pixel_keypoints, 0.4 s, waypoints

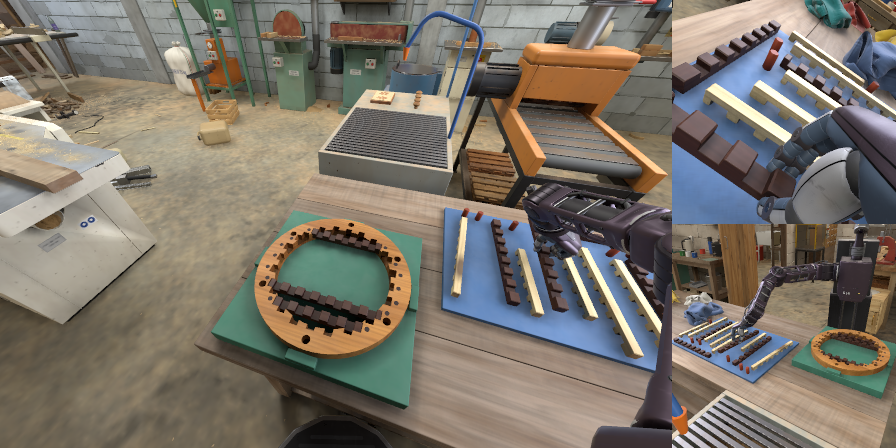R 539 67 612, 7 57 82, 95 21 -23, 16, tips 13 25 105, 20 53 105, 6 54 105, -8 35 48, -18 34 44. Base. Camera 534, 0 -71 -70

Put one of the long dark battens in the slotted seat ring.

R744495491703534489712537495t501510498i499495499m499495498r500500500l500501499 B500500500
